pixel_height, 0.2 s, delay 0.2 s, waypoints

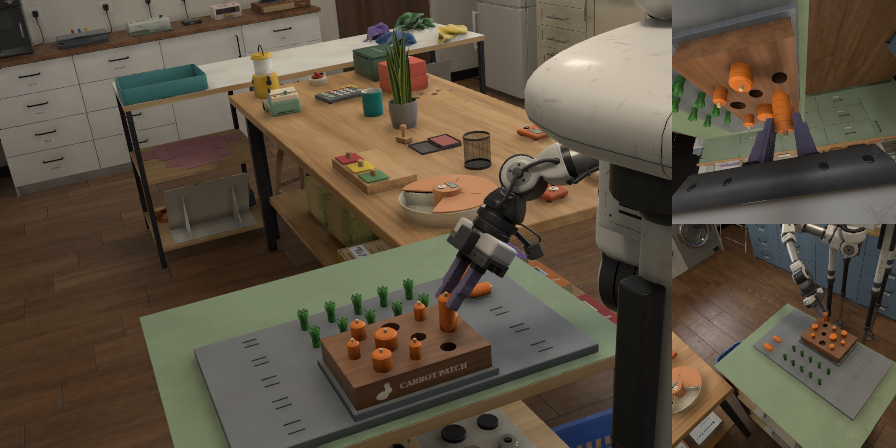R 107 622 1100, -60 77 -22, 37 3 -93, 24. Base. Camera 784, -5 39 92, 99 12 0

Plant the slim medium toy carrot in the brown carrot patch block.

R448307145496504499493 B500500500
